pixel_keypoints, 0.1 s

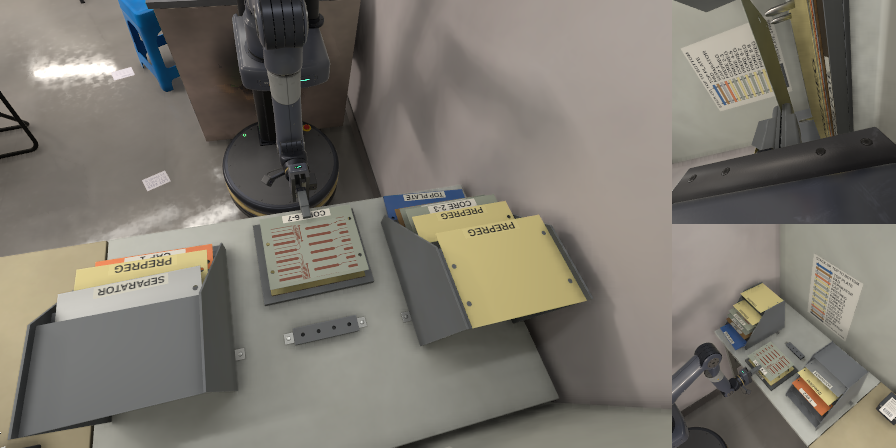R -75 -24 825, 24 87 -42, -8 45 89, 0. Base. Camera 798, 8 -45 -89

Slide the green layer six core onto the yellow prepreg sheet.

R461431512470486514470491513
